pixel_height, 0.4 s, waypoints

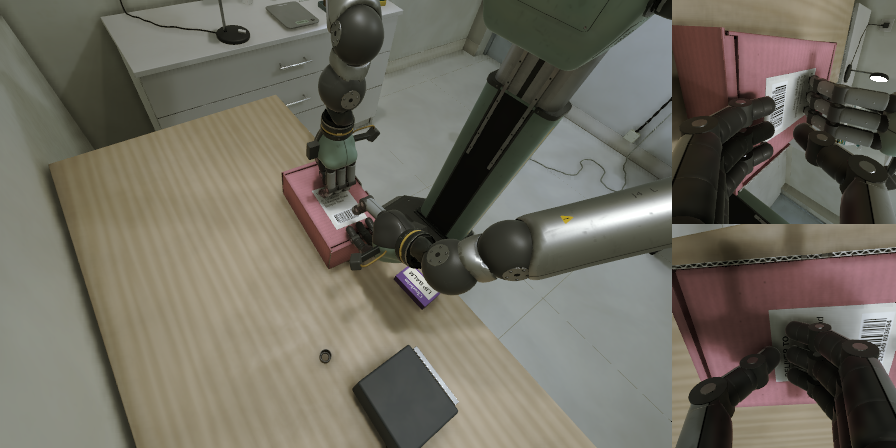R 37 533 471, -1 100 0, 50 0 -87, 4, tips 0 -12 145, 23 11 147, 0 10 147, -23 9 146. L 98 514 367, -42 57 71, -28 -82 49, 16, tips 0 17 144, 23 -16 147, 0 -16 146, -23 -16 146. Base. Camera 625, 8 82 56, 100 -10 0

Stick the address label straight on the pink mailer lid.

R328184087501500499503t500500500i500500500m500503501r500508503 L360220111500500500501t500500500i500500500m500500500r500500500 B500500500
